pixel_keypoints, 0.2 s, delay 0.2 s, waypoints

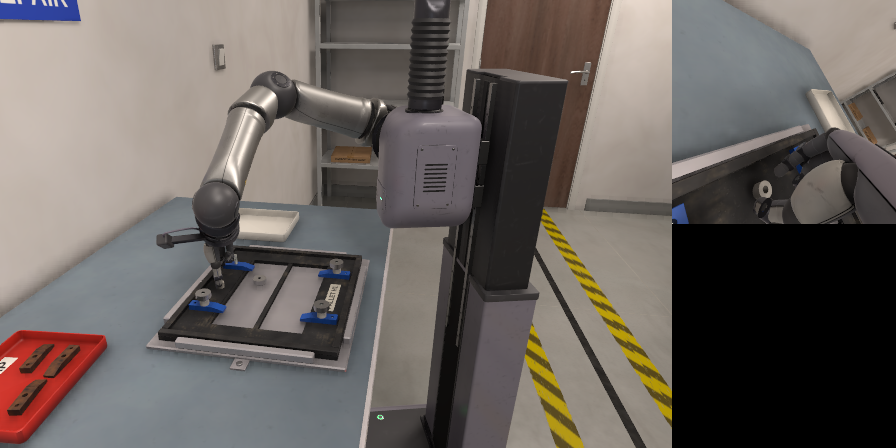R -220 96 849, 0 92 40, -25 -38 89, 15, tips 13 20 105, 13 58 105, 6 36 62, -8 34 55. Base. Camera 458, 0 -92 -40

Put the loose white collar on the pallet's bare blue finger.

R377495506384587509383576503t500500500i500500500m500500499r500500500 B500500500
